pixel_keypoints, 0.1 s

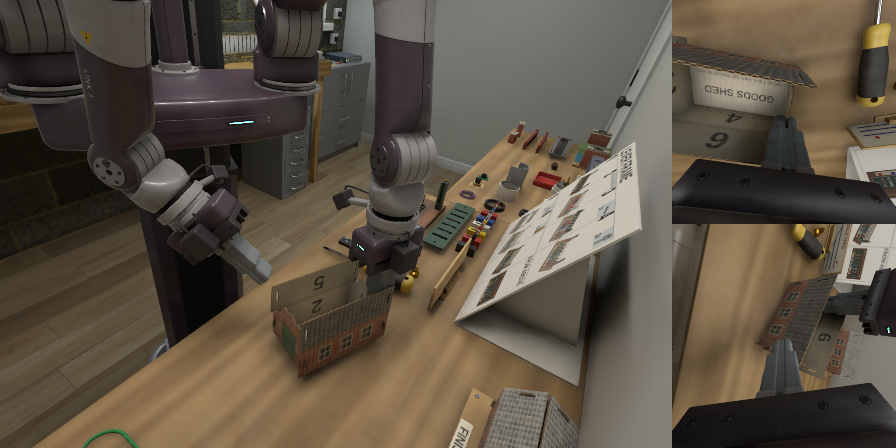R -108 68 527, 64 66 39, 77 -52 -37, 0. L 64 111 558, -8 86 51, 82 -24 52, 1. Base. Camera 463, 9 -84 -54

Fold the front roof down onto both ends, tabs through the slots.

R388484523444573517453563516 L550506511543601510535607512 B500500500
